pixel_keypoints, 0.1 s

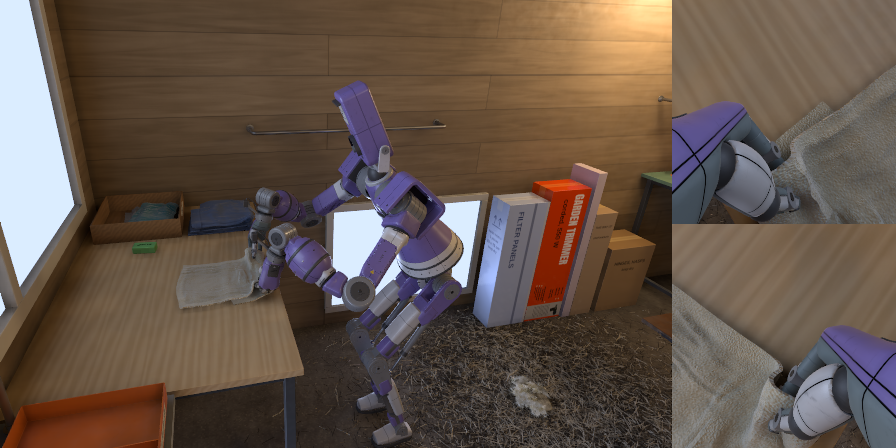R -309 118 1691, -1 92 -40, -40 36 84, 0, tips 14 38 125, 21 51 126, 3 52 126, -12 47 121. L -254 200 1510, -39 36 85, 2 -92 40, 0, tips 14 -36 125, 22 -51 126, 6 -48 126, -12 -47 121. Base. Camera 837, 2 -92 -40

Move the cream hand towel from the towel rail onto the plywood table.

R419502499t503520491i499492496m501499497r499509501 L433573501t503480492i499508496m499500497r499492501 B500500500
